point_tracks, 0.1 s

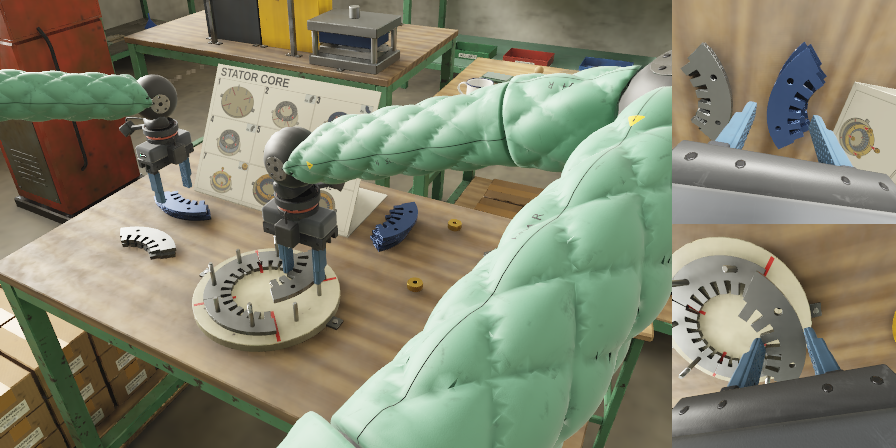R -52 76 933, 3 83 56, 86 26 -43, 49. L -352 -75 1225, 3 83 56, 55 -48 69, 66. Base. Camera 677, -3 -83 -56
0: (298.4, 207.3, 0.866)
1: (286.1, 262.8, 0.948)
2: (321.4, 275.0, 0.918)
10: (161.7, 137.7, 1.158)
11: (187.1, 179.9, 1.255)
12: (157.4, 197.2, 1.195)
base: (0.000, 0.000, 0.000)

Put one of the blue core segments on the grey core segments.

0: (299.0, 209.2, 0.868)
1: (288.9, 265.3, 0.947)
2: (319.0, 275.9, 0.922)
10: (163.0, 140.1, 1.163)
11: (188.2, 182.0, 1.259)
12: (158.7, 199.4, 1.199)
